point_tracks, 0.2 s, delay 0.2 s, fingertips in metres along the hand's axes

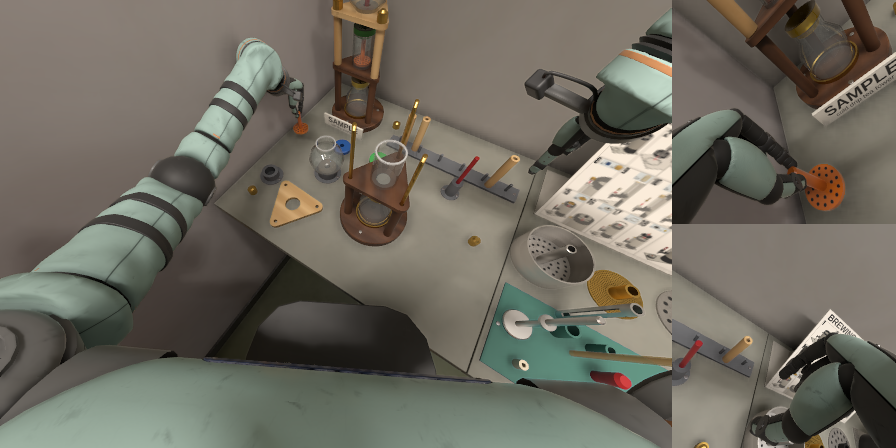R 336 -104 356, 1 44 90, 80 -54 26, 30, tips 13 10 104, 13 68 105, 5 37 62. L -109 -328 653, 1 43 90, -34 85 -40, 1, tips 13 -28 105, 13 -48 106, 5 -37 58. Base. Head 4 55. Camera 1321, -1 -43 -90
0: (636.9, 82.0, 0.249)
1: (537.4, 165.3, 0.350)
2: (554.9, 150.8, 0.363)
3 thumb: (0.013, 0.010, 0.104)
4 index: (0.013, 0.068, 0.105)
5 middle: (0.005, 0.037, 0.062)
10: (289.5, 66.8, 0.545)
11: (296.0, 112.9, 0.649)
12: (299.0, 108.2, 0.658)
13 thumb: (0.013, -0.028, 0.105)
14 index: (0.013, -0.048, 0.106)
15 middle: (0.005, -0.037, 0.058)
base: (0.000, 0.000, 0.000)
head: (0.066, 0.966)

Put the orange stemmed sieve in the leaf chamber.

0: (637.0, 82.0, 0.248)
1: (537.5, 165.3, 0.350)
2: (554.9, 150.8, 0.362)
4 index: (0.013, 0.068, 0.106)
5 middle: (0.005, 0.037, 0.061)
10: (301.1, 47.3, 0.461)
11: (306.4, 103.8, 0.565)
12: (310.3, 99.0, 0.573)
13 thumb: (0.014, -0.036, 0.103)
14 index: (0.015, -0.039, 0.103)
15 middle: (0.005, -0.037, 0.054)
